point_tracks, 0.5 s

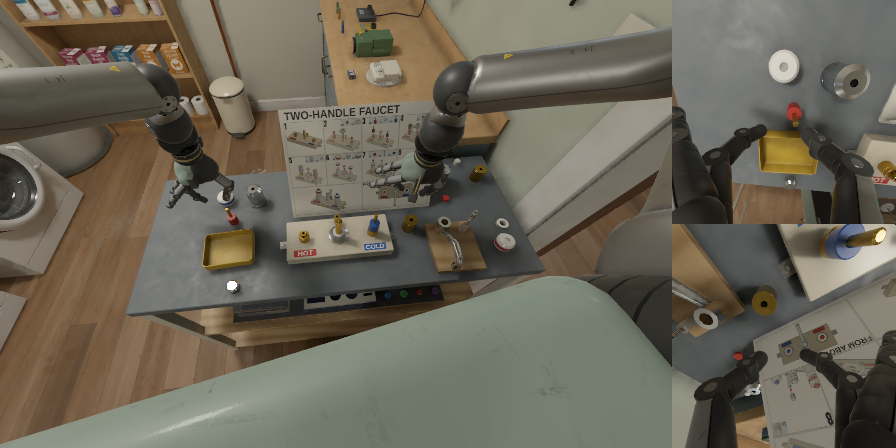R 201 -92 692, 5 33 94, -95 -27 15, 36, tips 0 -28 144, 23 103 129, 0 26 147, -23 100 131. L -324 -71 699, -3 52 85, 99 -10 9, 39, tips 0 29 145, 23 -103 129, 0 -28 147, -23 -103 129. Base. Head -16 58. Camera 670, 0 -53 -85
0: (423.3, 163.5, 0.579)
1: (421.8, 191.0, 0.688)
2: (400.6, 185.6, 0.696)
3: (0.000, -0.028, 0.144)
4: (0.023, 0.103, 0.129)
5: (0.000, 0.026, 0.147)
6: (-0.023, 0.100, 0.131)
10: (194.0, 164.1, 0.597)
11: (224.6, 195.3, 0.702)
12: (201.9, 197.2, 0.696)
13: (0.000, 0.029, 0.145)
14: (0.023, -0.103, 0.129)
15: (0.000, -0.028, 0.147)
16: (-0.023, -0.103, 0.129)
base: (0.000, 0.000, 0.000)
head: (-0.278, 1.012)

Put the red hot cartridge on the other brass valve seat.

0: (459.8, 130.8, 0.599)
1: (449.1, 163.1, 0.710)
2: (429.9, 166.9, 0.702)
5: (0.000, 0.025, 0.147)
6: (-0.023, 0.103, 0.128)
10: (204.1, 167.6, 0.612)
11: (232.2, 197.7, 0.717)
12: (210.2, 199.1, 0.712)
13: (0.000, 0.028, 0.146)
14: (0.023, -0.103, 0.130)
16: (-0.023, -0.103, 0.130)
head: (-0.276, 1.011)
